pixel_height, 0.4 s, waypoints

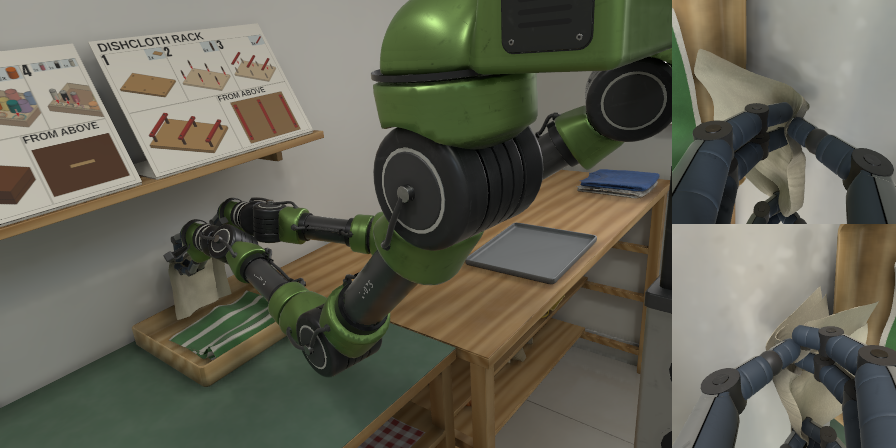R -348 451 1193, -59 62 52, 46 79 -41, 0, tips 0 4 143, 12 15 144, -12 13 147. L -413 464 1104, -59 62 52, -47 -79 41, 0, tips 0 11 142, 12 -2 144, -12 -1 145. Base. Camera 635, -4 35 94, 99 12 0

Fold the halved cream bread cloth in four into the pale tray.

R215239183500500500500t500511494i500500499m500483493 L180262170500500500500t500490496i500507497m500510495 B500500500
